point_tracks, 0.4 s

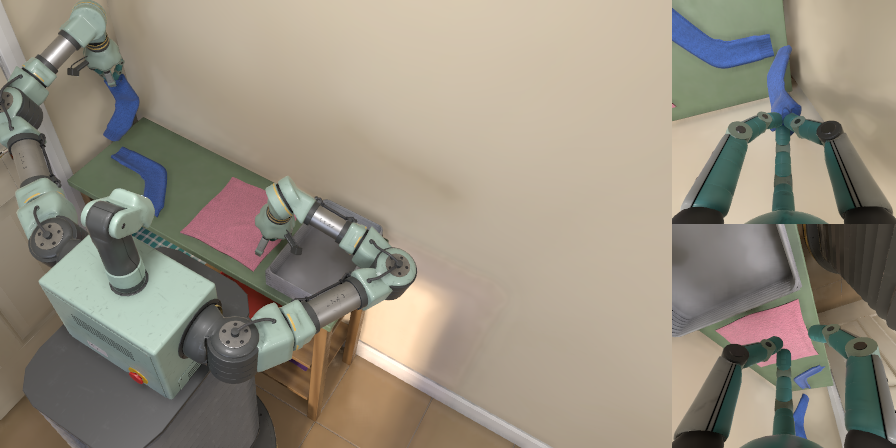R -171 33 1502, -26 38 89, -96 -2 -28, 24, tips 0 -10 147, 34 20 147, -9 5 146. L -618 -402 1636, -12 36 93, -97 -23 -4, 2, tips 0 8 147, 8 -5 148, -7 -6 147. Base. Camera 1388, 7 -61 -79
0: (275.6, 217.6, 1.395)
1: (275.8, 236.2, 1.508)
2: (258.6, 235.8, 1.496)
3: (0.000, -0.010, 0.147)
4: (0.034, 0.020, 0.147)
5: (-0.009, 0.005, 0.146)
10: (99.6, 49.7, 1.525)
11: (106.3, 76.0, 1.636)
12: (114.2, 77.9, 1.637)
13: (0.000, 0.008, 0.147)
14: (0.008, -0.005, 0.148)
15: (-0.007, -0.006, 0.147)
base: (0.000, 0.000, 0.000)

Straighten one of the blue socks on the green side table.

0: (275.6, 217.6, 1.395)
1: (275.7, 236.2, 1.508)
2: (258.7, 235.9, 1.496)
3: (0.000, -0.011, 0.147)
5: (-0.009, 0.005, 0.147)
10: (99.7, 49.7, 1.525)
11: (106.7, 76.1, 1.636)
12: (113.9, 77.8, 1.637)
13: (0.000, -0.004, 0.140)
14: (-0.008, 0.005, 0.137)
15: (0.007, 0.004, 0.138)
